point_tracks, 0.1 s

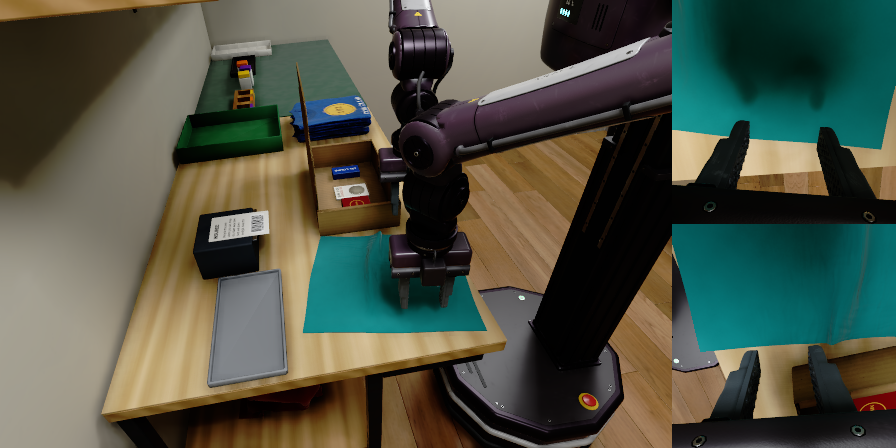R 139 -32 773, 6 79 62, -100 4 4, 37. L 141 120 637, 7 78 62, 100 -5 -5, 52. Base. Camera 548, -6 -78 -62
0: (409.9, 151.0, 0.699)
1: (420.9, 205.7, 0.771)
2: (391.7, 207.0, 0.774)
10: (428.8, 241.6, 0.563)
11: (445.3, 297.0, 0.636)
12: (400.3, 298.7, 0.639)
base: (0.000, 0.000, 0.000)

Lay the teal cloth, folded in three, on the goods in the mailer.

0: (408.2, 169.4, 0.715)
1: (419.1, 221.3, 0.788)
2: (390.5, 222.4, 0.790)
10: (427.1, 257.1, 0.574)
11: (441.5, 310.1, 0.647)
12: (400.1, 311.4, 0.650)
